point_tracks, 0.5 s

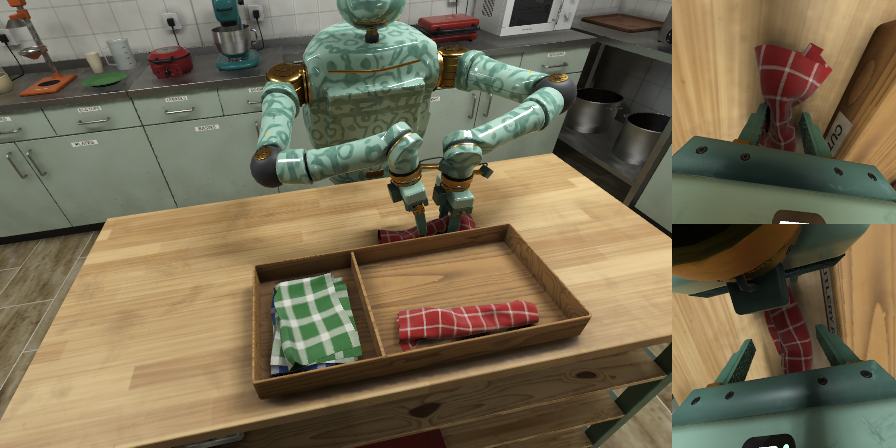R 194 -17 863, 30 70 65, 17 63 -76, 85. L 282 1 895, 5 76 64, 16 63 -76, 45. Base. Camera 606, -6 -77 -63
0: (406.1, 177.6, 0.785)
1: (407.4, 203.5, 0.903)
2: (422.0, 230.0, 0.823)
10: (454.1, 184.0, 0.817)
11: (451.7, 231.9, 0.870)
12: (441.4, 215.6, 0.920)
base: (0.000, 0.000, 0.000)

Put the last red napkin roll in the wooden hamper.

0: (409.9, 178.5, 0.784)
1: (411.1, 205.0, 0.899)
2: (425.2, 230.1, 0.824)
10: (460.2, 177.4, 0.809)
11: (456.7, 229.3, 0.852)
12: (442.7, 208.2, 0.917)
